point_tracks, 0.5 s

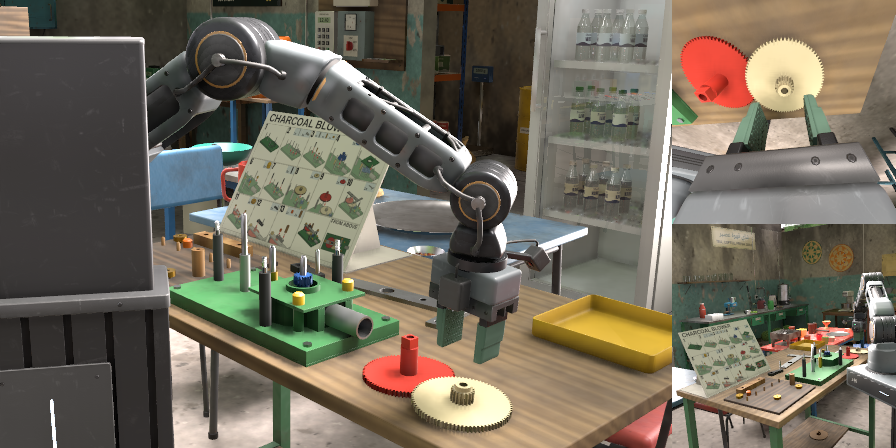R 162 144 1017, -5 95 31, 68 26 -69, 47. Base. Camera 474, 1 -97 -24
0: (477.1, 248.6, 0.980)
1: (446.2, 331.4, 1.040)
2: (489.1, 350.7, 0.994)
base: (0.000, 0.000, 0.000)

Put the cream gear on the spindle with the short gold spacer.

0: (473.7, 279.3, 0.992)
1: (443.9, 360.0, 1.051)
2: (486.3, 379.9, 1.005)
